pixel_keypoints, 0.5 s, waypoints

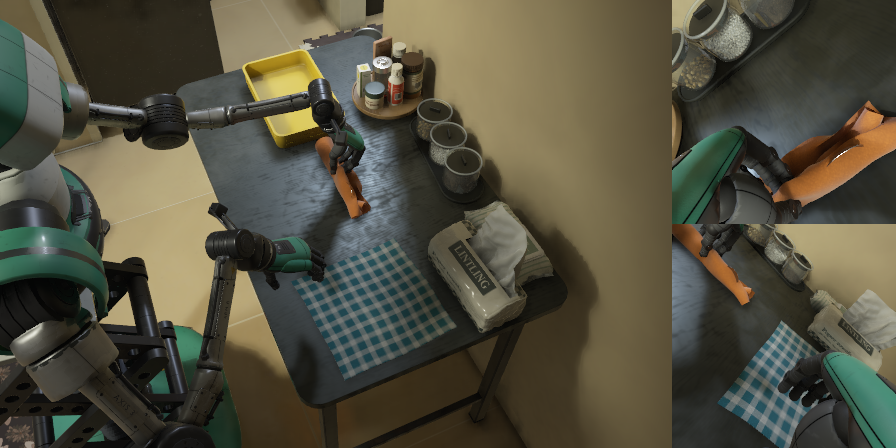R -85 100 1220, 3 62 79, 85 -43 30, 57, tips 15 11 124, 21 83 126, 4 82 125, -13 83 121, -27 85 109. L 8 -129 1494, -30 67 68, -89 5 -45, 7, tips 15 -35 125, 21 -56 125, 4 -57 125, -13 -56 121, -28 -53 109. Base. Camera 1127, -2 -61 -79

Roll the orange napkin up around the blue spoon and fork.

R451520500440588501472563500t500500500r500501500l500500499 L519358500493418498517415507t500523500i500476500m500480500r501474500l499474501 B500500500
